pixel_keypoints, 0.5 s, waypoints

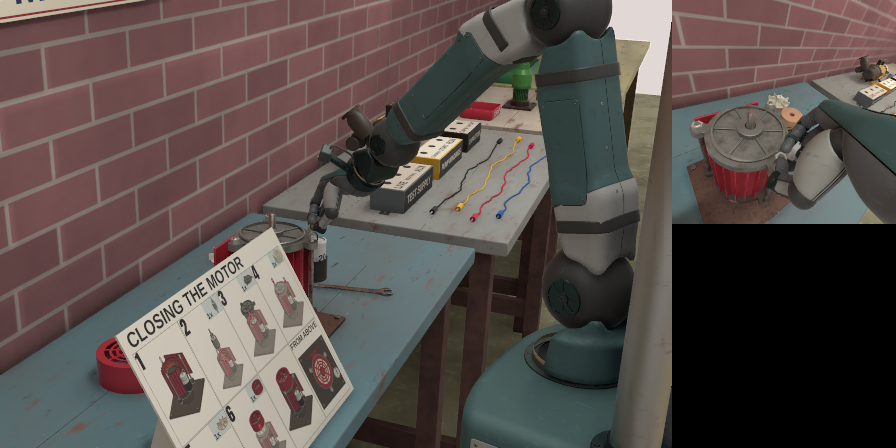R -41 10 1476, -47 86 23, -17 -34 93, 2, tips 17 34 106, 19 58 107, 7 44 68. Base. Camera 720, 2 -94 -34

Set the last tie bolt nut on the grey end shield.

R508422503476518504474512501t500502499i500497499m500500500 B500500500
